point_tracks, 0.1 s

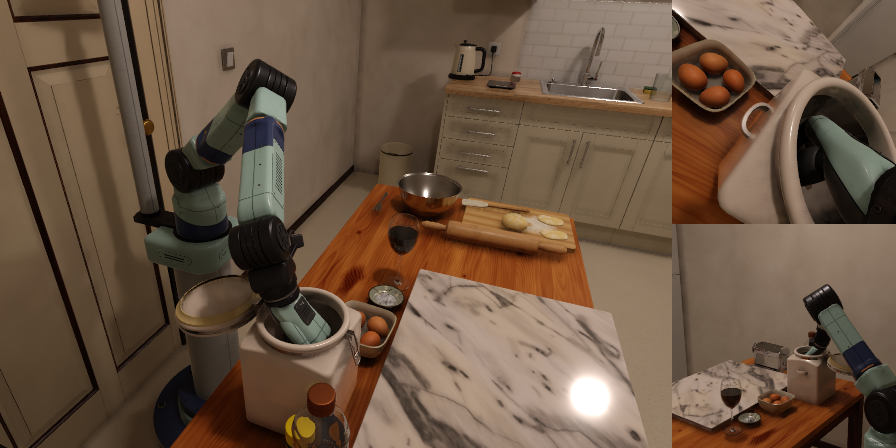R -68 237 762, -28 81 51, 90 41 -15, 0, tips 14 39 123, 23 50 125, 5 53 124, -10 43 56, -22 42 51. Camera 1410, 3 -88 -48
0: (313.9, 308.7, 0.701)
1: (291.7, 353.9, 0.764)
2: (301.6, 359.0, 0.761)
3: (0.014, 0.039, 0.123)
4: (0.023, 0.050, 0.125)
5: (0.005, 0.053, 0.124)
6: (-0.010, 0.043, 0.056)
7: (-0.022, 0.042, 0.051)

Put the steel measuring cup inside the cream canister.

0: (313.8, 311.9, 0.704)
1: (291.7, 356.8, 0.767)
2: (301.6, 361.9, 0.764)
3: (0.019, 0.074, 0.105)
4: (0.018, 0.031, 0.115)
5: (0.004, 0.037, 0.115)
7: (-0.021, 0.041, 0.051)
